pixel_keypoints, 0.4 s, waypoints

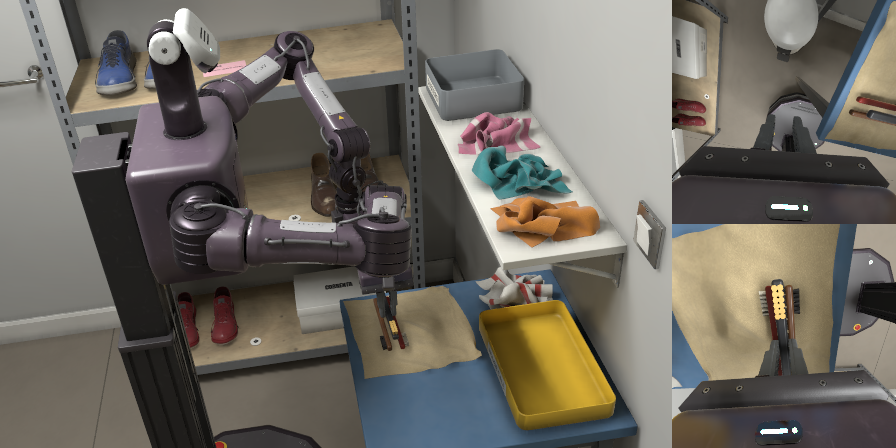R 115 190 1743, 10 82 56, -98 16 -7, 13. L 45 59 1904, 9 82 57, 30 52 -80, 25. Base. Camera 1207, -9 -82 -57

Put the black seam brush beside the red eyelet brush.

R547571509557633508545635509 L513474500 B500500500
